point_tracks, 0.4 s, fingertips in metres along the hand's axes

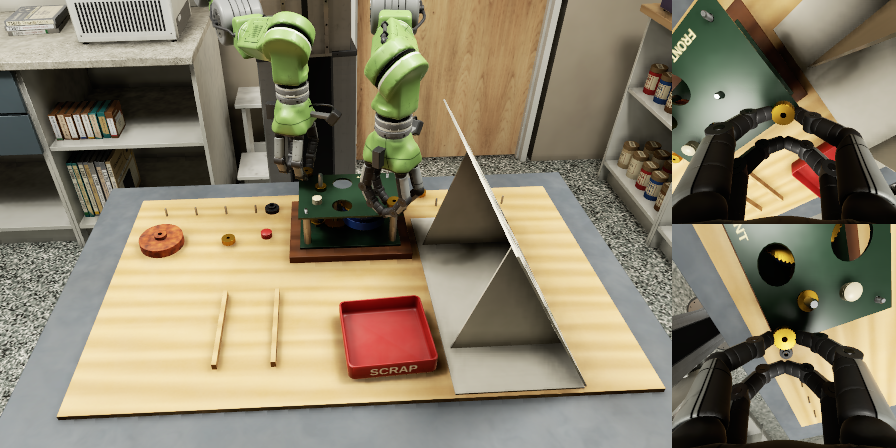R -75 -109 1080, 2 79 61, -30 59 -75, 18, tips 18 -16 145, 18 18 146, -18 5 141, -18 -4 141. L 94 -32 975, 2 79 61, 80 36 -49, 18, tips 18 16 146, 18 -18 146, -18 -4 142, -18 6 142. Base. Camera 698, -2 -79 -61
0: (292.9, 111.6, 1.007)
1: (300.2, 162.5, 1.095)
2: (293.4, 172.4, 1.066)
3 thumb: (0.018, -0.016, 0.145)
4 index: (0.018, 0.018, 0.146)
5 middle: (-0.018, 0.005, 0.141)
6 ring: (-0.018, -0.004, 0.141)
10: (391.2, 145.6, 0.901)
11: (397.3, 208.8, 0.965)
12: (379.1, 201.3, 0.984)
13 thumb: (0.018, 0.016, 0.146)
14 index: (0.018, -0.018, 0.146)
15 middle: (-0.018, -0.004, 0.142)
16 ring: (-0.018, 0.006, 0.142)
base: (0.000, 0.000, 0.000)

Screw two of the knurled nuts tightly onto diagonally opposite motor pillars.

0: (292.9, 112.5, 1.007)
1: (298.8, 165.3, 1.089)
2: (294.7, 171.4, 1.072)
3 thumb: (0.018, 0.021, 0.122)
4 index: (0.018, -0.033, 0.108)
5 middle: (-0.018, -0.031, 0.112)
6 ring: (-0.018, 0.033, 0.112)
10: (391.2, 147.4, 0.903)
11: (393.6, 208.7, 0.971)
12: (382.5, 204.1, 0.983)
13 thumb: (0.018, -0.010, 0.133)
14 index: (0.018, 0.019, 0.125)
15 middle: (-0.018, 0.018, 0.128)
16 ring: (-0.018, -0.016, 0.128)
